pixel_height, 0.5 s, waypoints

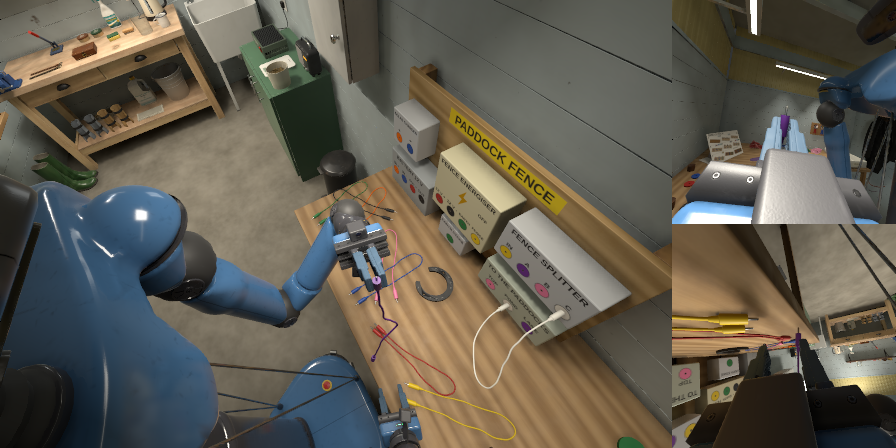R 6 967 71, -14 58 80, -98 0 -18, 42. L -7 457 194, 23 -44 -87, -97 0 -26, 11. Base. Camera 1024, -13 83 55, 99 15 0

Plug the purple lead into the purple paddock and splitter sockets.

R390392057 L374277567500500500489 B500500500
